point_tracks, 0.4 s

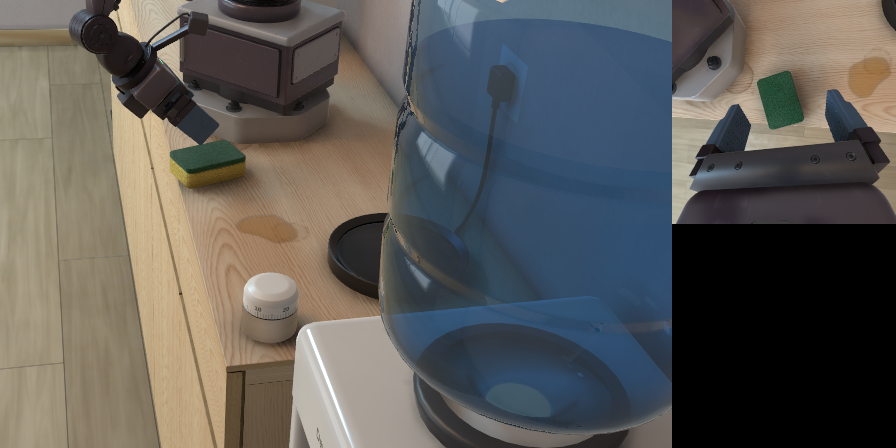R -200 -152 1350, 57 50 65, 44 48 -76, 94. Camera 688, 8 -85 -52
0: (127.7, 60.2, 1.272)
1: (176.7, 96.8, 1.394)
2: (203.8, 129.9, 1.307)

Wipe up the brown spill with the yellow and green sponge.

0: (117.7, 73.9, 1.286)
1: (171.1, 101.8, 1.407)
2: (198.9, 135.6, 1.323)
